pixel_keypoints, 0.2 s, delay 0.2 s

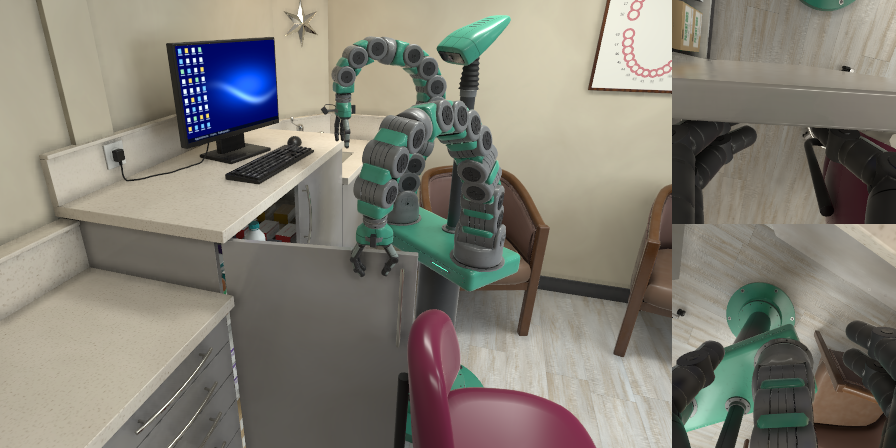R 27 -320 1768, 0 91 41, -23 -40 89, 89, tips 0 -54 146, 12 53 147, -12 53 147. L 99 120 1210, 2 84 54, 99 7 -15, 40, tips 0 29 145, 12 -28 146, -12 -28 147. Camera 1641, 0 -91 -41

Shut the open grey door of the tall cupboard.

R506327500510381497503369503t500500500i500501500m500501500 L540491566549538579525539568t500500501i500500500m500500500
